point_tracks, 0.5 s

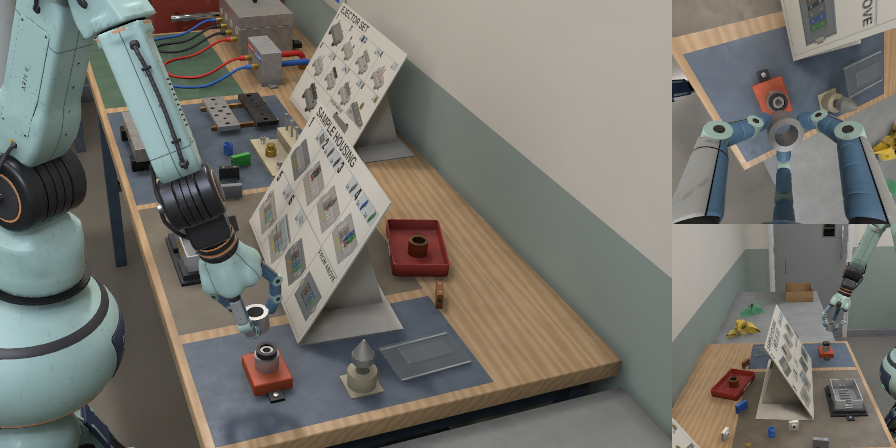R -124 141 1296, 27 70 66, 87 12 -48, 35, tips 0 -25 147, 22 13 146, -22 12 146. Base. Camera 1784, 3 -86 -52
0: (226.1, 262.1, 1.217)
1: (239.3, 312.1, 1.309)
2: (268.7, 318.3, 1.283)
3: (0.000, -0.025, 0.147)
4: (0.022, 0.013, 0.146)
5: (-0.022, 0.012, 0.146)
base: (0.000, 0.000, 0.000)

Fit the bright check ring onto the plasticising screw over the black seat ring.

0: (242.7, 270.3, 1.244)
1: (252.7, 320.6, 1.332)
2: (274.2, 326.4, 1.314)
3: (0.000, -0.011, 0.141)
4: (0.007, 0.003, 0.139)
5: (-0.006, 0.003, 0.138)
